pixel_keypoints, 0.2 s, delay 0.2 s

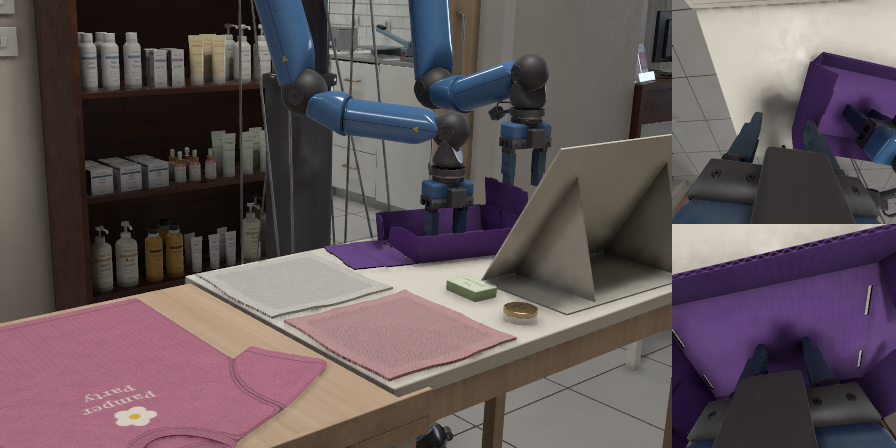R 220 32 1735, -2 97 26, -92 8 -37, 50. L 387 -88 1775, -1 97 26, -92 9 -38, 60. Base. Camera 1272, 2 -97 -26

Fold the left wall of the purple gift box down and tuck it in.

R610440501621524500593529501 L677357495656446494690441496 B500500500
